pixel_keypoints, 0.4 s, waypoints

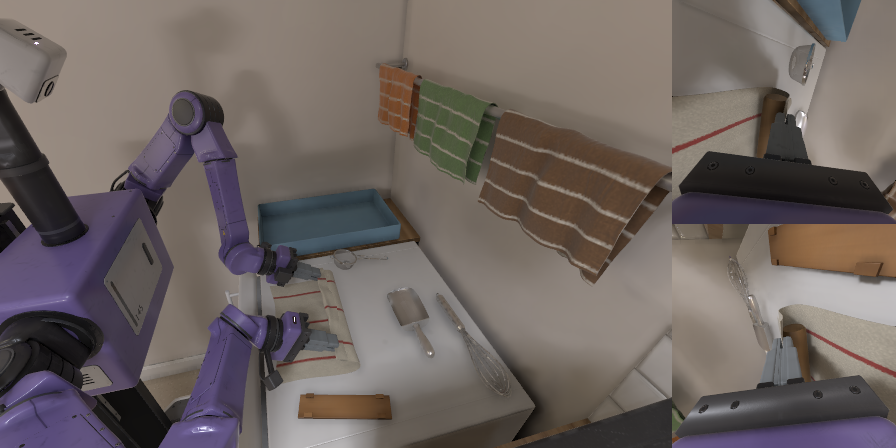R -11 255 665, 86 28 43, -46 79 41, 2. L -57 136 839, 86 29 43, 47 -79 -40, 2. Base. Camera 644, -2 -82 -57

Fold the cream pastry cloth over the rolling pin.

R442664500497669498492681502 L437557499481567498475578502 B500500500
